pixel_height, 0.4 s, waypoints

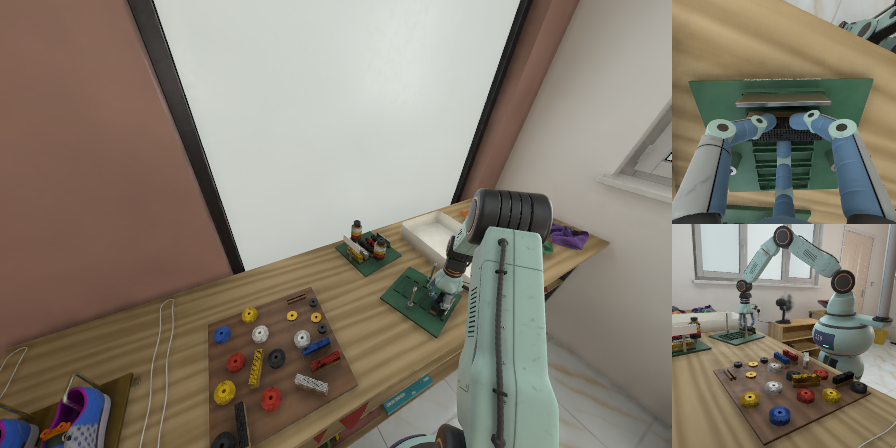R 396 726 520, 0 100 -4, -96 -1 -27, 23, tips 0 -19 145, 16 7 143, -20 11 146. Base. Camera 780, 0 58 81, 100 0 0

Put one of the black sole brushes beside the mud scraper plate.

R440300052504500502486t500503499i495500498m509495496 B500500500
